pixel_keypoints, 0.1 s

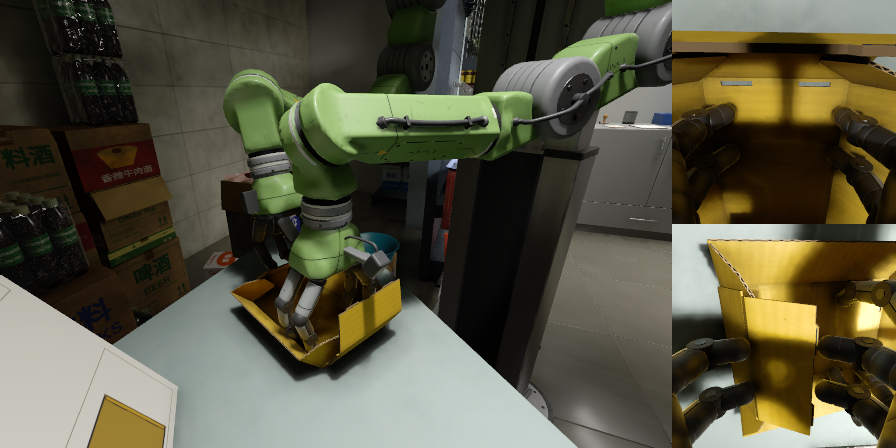R -65 72 487, 20 96 17, 63 1 -77, 45, tips 19 -30 130, 18 31 131, -18 31 131, -18 -30 130. L -8 134 430, 2 92 38, -75 27 -60, 74, tips 18 45 146, 18 -45 146, -18 -45 147, -18 45 147. Base. Camera 304, -2 -92 -38

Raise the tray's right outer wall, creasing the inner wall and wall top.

R435439497437543517457557531t500501500i500499500m500499500r500500501 L494546519467686514520636519t499505500i500504501m500500501r500502501 B500500500
